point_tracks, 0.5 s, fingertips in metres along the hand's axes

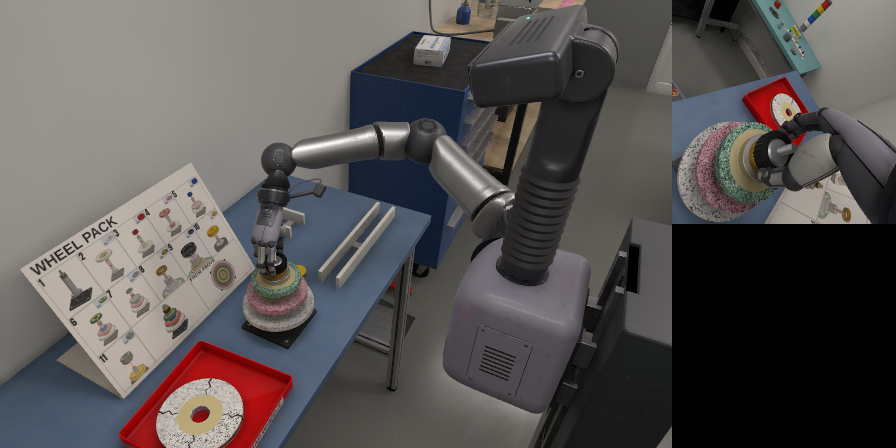R -124 75 975, 1 80 60, -27 58 -77, 44, tips 13 11 105, 20 67 106, 6 68 105, -9 34 52. Base. Camera 806, 0 -81 -59
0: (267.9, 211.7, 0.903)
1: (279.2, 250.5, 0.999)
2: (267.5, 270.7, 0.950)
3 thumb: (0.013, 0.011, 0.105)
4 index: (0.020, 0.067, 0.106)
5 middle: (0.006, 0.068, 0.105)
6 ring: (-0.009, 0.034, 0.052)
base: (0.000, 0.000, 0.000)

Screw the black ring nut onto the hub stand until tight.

0: (268.1, 211.1, 0.904)
1: (285.5, 258.4, 0.978)
2: (261.1, 262.0, 0.970)
3 thumb: (0.015, 0.037, 0.099)
4 index: (0.018, 0.053, 0.103)
5 middle: (0.005, 0.052, 0.101)
6 ring: (-0.009, 0.034, 0.049)
